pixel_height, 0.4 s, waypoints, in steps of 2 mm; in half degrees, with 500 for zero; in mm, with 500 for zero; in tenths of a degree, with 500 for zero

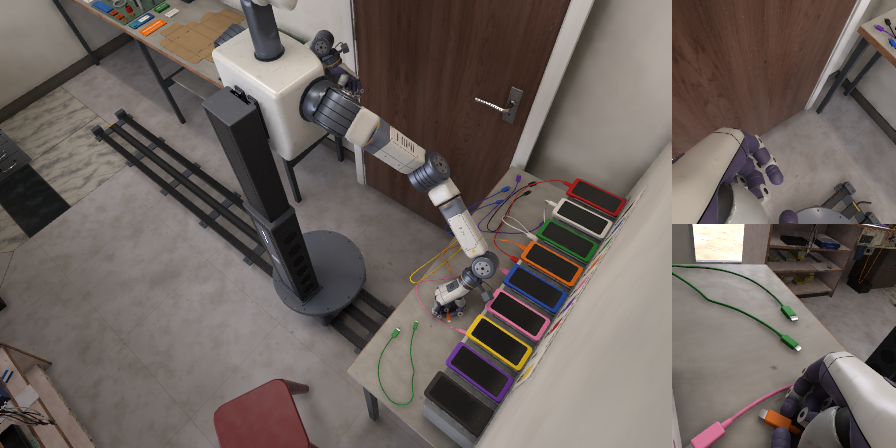R 220 1328 485, 1 93 -37, -100 0 -3, 4, tips 18 32 106, 19 57 108, 6 44 74, -10 41 66, -21 39 60. L -59 1079 1236, -6 74 -67, -76 -46 -45, 14, tips 17 -26 106, 17 -67 108, 7 -43 74, -10 -40 66, -21 -39 60. Base. Camera 2104, -9 84 54, 99 10 0

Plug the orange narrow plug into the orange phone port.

R446316388500500500496t500507497i501494496m500500497r500500497l500500497 L349100513500500500501t500501501i500500500m500500500r500500500l501500499 B500500500
